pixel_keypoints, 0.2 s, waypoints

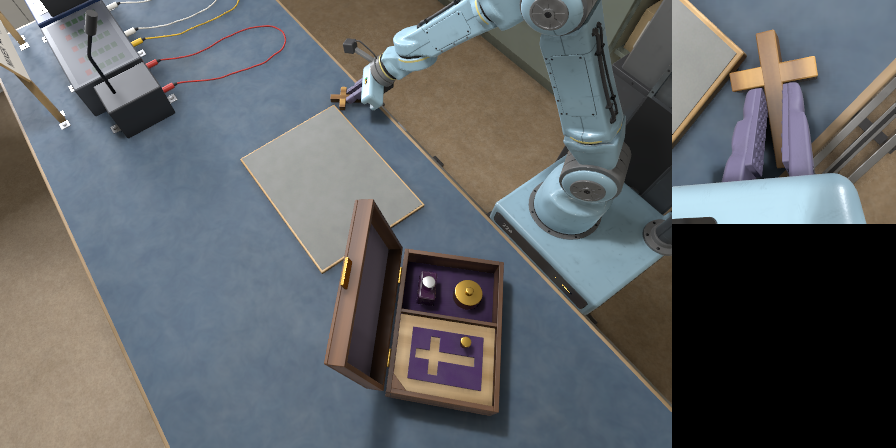R 39 -312 1127, -66 29 69, 8 -89 45, 13. Camera 890, -7 -45 -89

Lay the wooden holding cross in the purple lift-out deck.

R555257483516303487517293482
